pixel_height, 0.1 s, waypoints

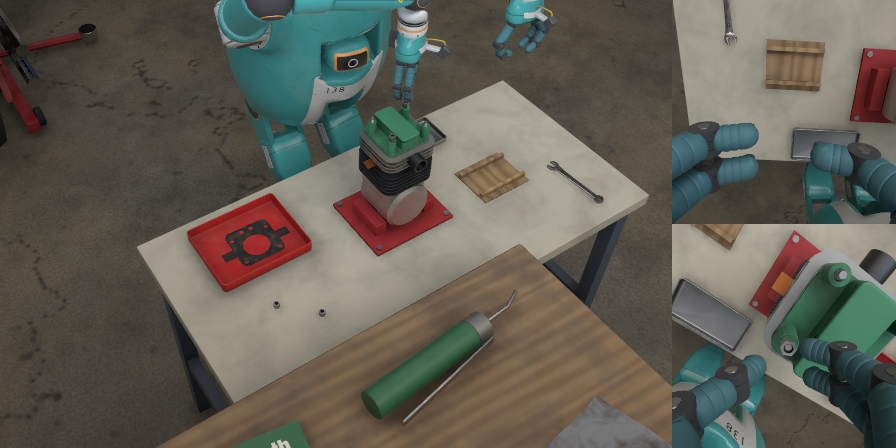R 146 1047 1310, 0 100 -1, -33 -1 -94, 24, tips 0 -21 145, 12 19 146, -12 21 146. L 389 1023 1400, 0 100 -1, -84 0 -55, 32, tips 0 25 129, 12 -24 130, -12 -24 130. Base. Camera 1374, 0 75 66, 100 1 0

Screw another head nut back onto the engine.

R406087329500501499504t500498500i500503500m500501500 L515052351500500500501t500500500i500499500m500500500 B500500500
